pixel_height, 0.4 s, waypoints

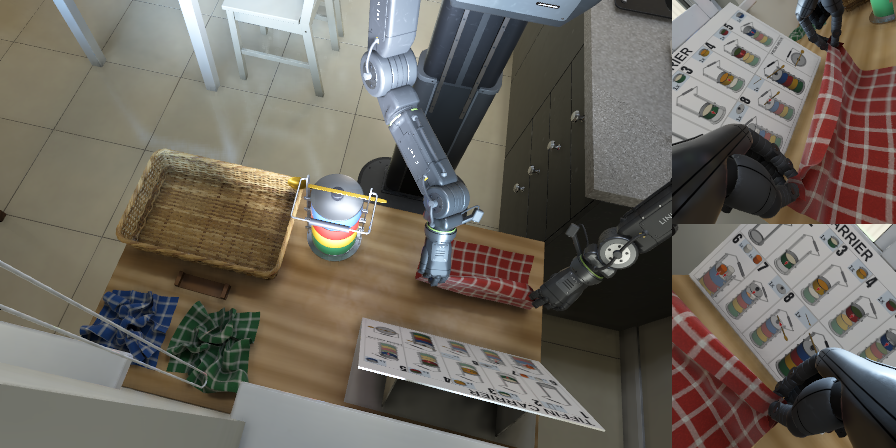R 262 965 327, 0 100 0, -5 0 -100, 0, tips 16 39 103, 20 50 106, 5 43 104, -8 36 47, -18 35 43. L 494 965 278, 0 100 0, 79 0 61, 0, tips 13 -36 103, 20 -47 105, 5 -45 105, -8 -36 47, -18 -35 43. Base. Camera 1069, 4 91 42, 100 -4 0

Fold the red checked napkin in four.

R431288101500500500500t498505498i498491497m500498499r500499500l500500500 L536311101500500500500t500493497i499505498m500504498r500500500l500500500 B500500500
